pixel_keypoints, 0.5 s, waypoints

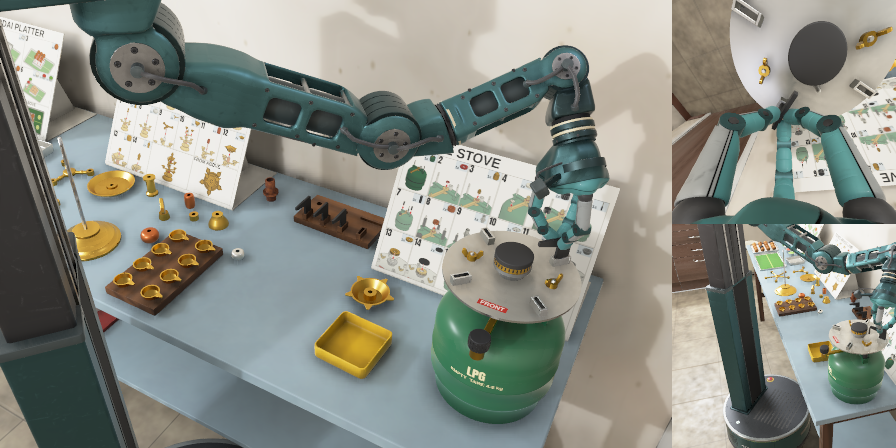R 341 17 994, 2 84 55, -24 -53 81, 4, tips 0 -14 153, 7 4 151, -8 4 150. Base. Camera 928, 0 -80 -61

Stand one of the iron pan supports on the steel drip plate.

R735413501728527492714505509t500492500i511507501m491506501
